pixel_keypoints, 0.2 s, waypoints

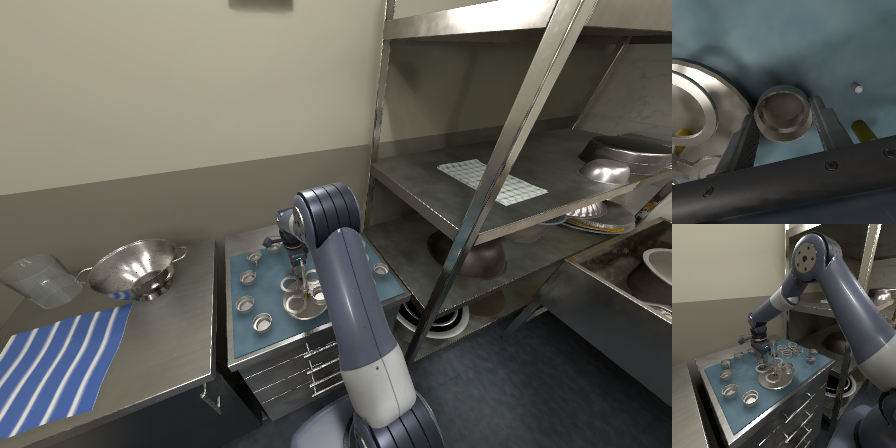R -140 165 821, 1 80 60, -38 -56 74, 52. Base. Camera 671, 0 -79 -61

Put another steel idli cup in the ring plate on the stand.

R456525491463571497459554487 B500500500
